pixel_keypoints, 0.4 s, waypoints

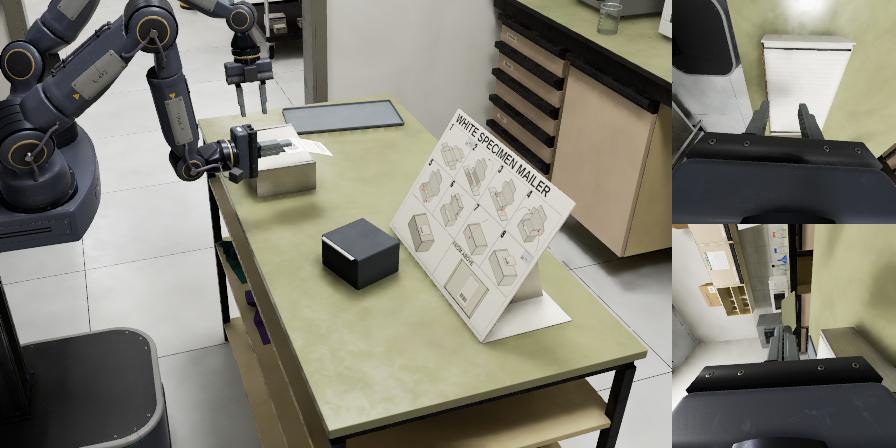R -113 -175 1709, 91 -19 37, -3 86 52, 0. L -202 -280 1878, 9 92 37, 97 -16 18, 41. Base. Camera 1740, 0 -85 -53

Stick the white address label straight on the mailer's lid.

R375338573425335570423351571 L411256500 B500500500
